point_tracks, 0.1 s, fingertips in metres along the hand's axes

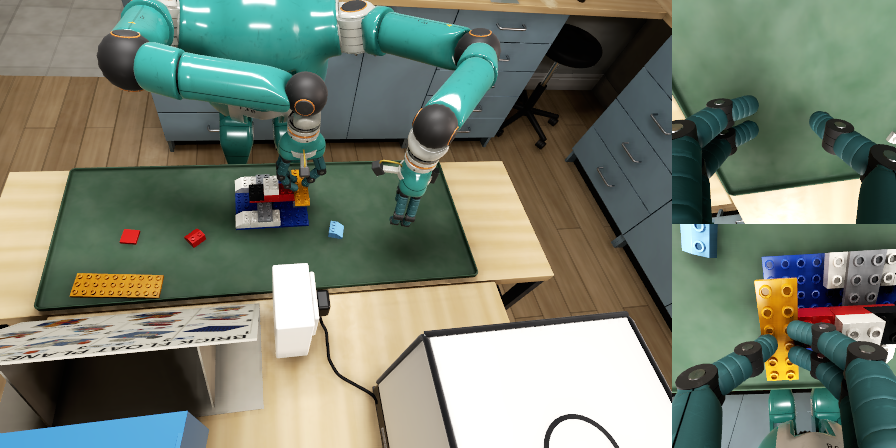R -79 -92 878, -13 54 83, -98 6 -18, 7, tips 0 -14 145, 12 11 146, -12 11 147. L 135 -35 865, -12 54 84, 11 -83 55, 40, tips 0 29 145, 12 -28 146, -12 -28 147. Base. Camera 778, 12 -54 -83
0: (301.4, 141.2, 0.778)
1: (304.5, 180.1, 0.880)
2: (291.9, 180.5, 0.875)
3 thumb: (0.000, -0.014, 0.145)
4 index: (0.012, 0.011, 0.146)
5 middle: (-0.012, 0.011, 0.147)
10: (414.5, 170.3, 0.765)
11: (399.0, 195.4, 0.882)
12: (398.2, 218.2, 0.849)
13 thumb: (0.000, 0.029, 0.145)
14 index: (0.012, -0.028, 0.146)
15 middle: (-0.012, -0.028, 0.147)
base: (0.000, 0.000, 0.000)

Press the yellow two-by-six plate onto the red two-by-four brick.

0: (301.5, 141.2, 0.778)
1: (302.9, 180.1, 0.880)
2: (293.6, 180.5, 0.876)
3 thumb: (0.000, -0.003, 0.139)
4 index: (0.012, 0.004, 0.142)
5 middle: (-0.012, 0.004, 0.143)
10: (414.1, 170.8, 0.765)
11: (398.6, 195.9, 0.882)
12: (397.8, 218.6, 0.849)
13 thumb: (0.000, 0.029, 0.146)
